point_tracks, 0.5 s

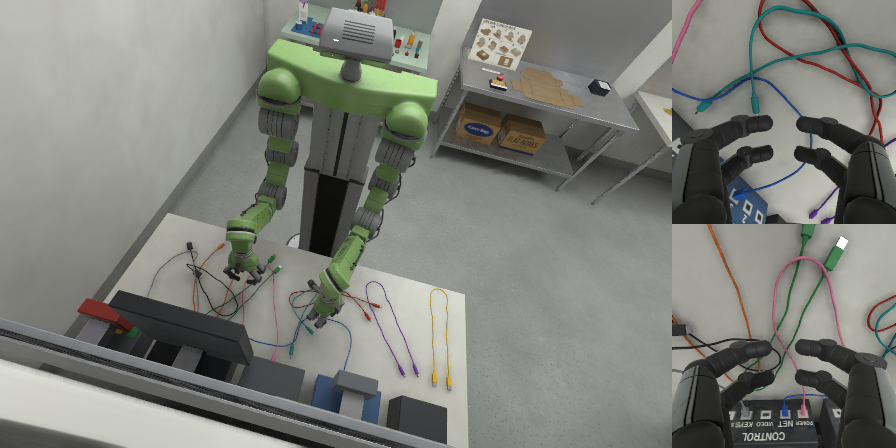R -317 187 1074, -16 66 74, 96 26 -3, 22, tips 18 -19 131, 18 19 131, -18 19 130, -18 -19 131. L -41 318 1063, -15 63 76, 69 -49 54, 22, tips 18 19 131, 18 -19 131, -18 -19 131, -18 19 131. Base. Camera 1124, 14 -57 -81
0: (242.5, 256.7, 0.986)
1: (238.9, 274.8, 1.075)
2: (250.4, 278.1, 1.073)
3: (0.018, -0.019, 0.131)
4: (0.018, 0.019, 0.131)
5: (-0.018, 0.019, 0.130)
6: (-0.018, -0.019, 0.131)
10: (327.6, 299.3, 0.971)
11: (327.5, 310.8, 1.074)
12: (318.9, 318.7, 1.051)
13: (0.018, 0.019, 0.131)
14: (0.018, -0.019, 0.131)
15: (-0.018, -0.019, 0.131)
16: (-0.018, 0.019, 0.131)
base: (0.000, 0.000, 0.000)

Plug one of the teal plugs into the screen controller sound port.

0: (232.9, 242.3, 0.984)
1: (231.0, 260.2, 1.077)
2: (242.5, 263.4, 1.076)
10: (305.3, 311.3, 0.986)
11: (308.2, 319.0, 1.093)
12: (299.6, 327.6, 1.072)
